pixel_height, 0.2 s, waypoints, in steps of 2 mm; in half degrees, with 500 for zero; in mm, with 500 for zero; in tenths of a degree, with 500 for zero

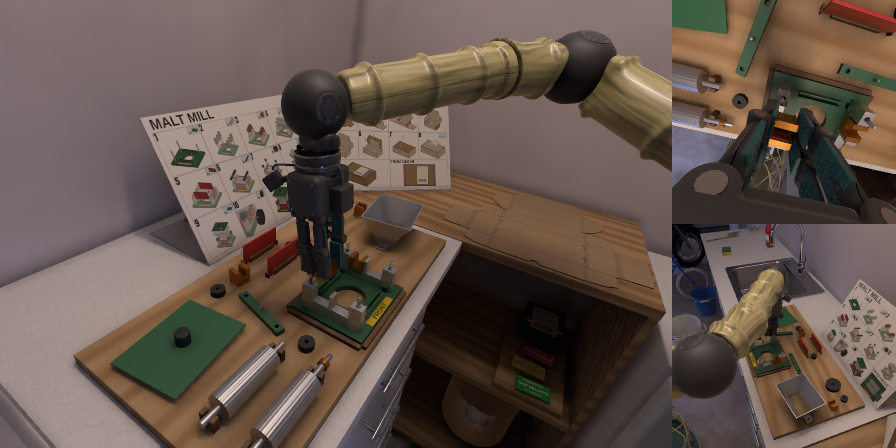R 8 327 456, 11 99 -7, 56 0 83, 23. Base. Camera 1363, 4 50 87, 100 -9 0

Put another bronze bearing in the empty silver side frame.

R321272508499495499478 B500500500
